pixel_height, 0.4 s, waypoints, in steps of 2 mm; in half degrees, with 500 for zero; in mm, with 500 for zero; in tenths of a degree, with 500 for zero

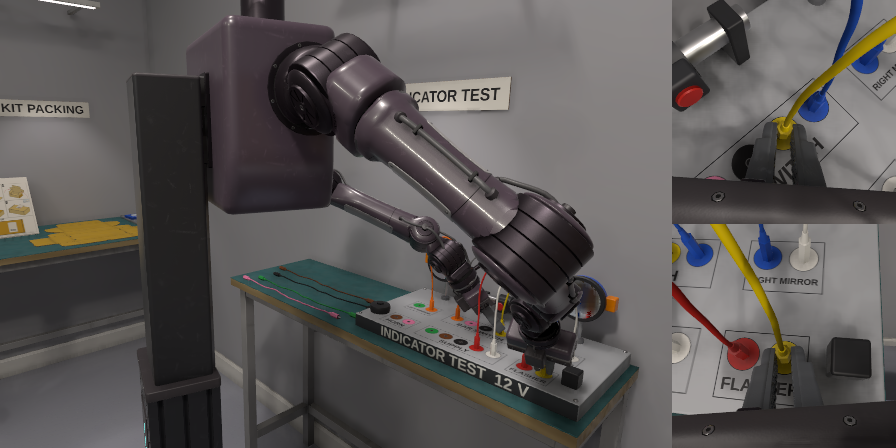R 415 458 846, 36 79 50, 80 2 -60, 12. L 389 458 1039, 62 78 -4, -6 -1 -100, 12. Base. Camera 1316, 0 21 98, 100 -1 0

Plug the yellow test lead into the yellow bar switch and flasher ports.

R542369425498500501488 L495326425501501503488 B500500500
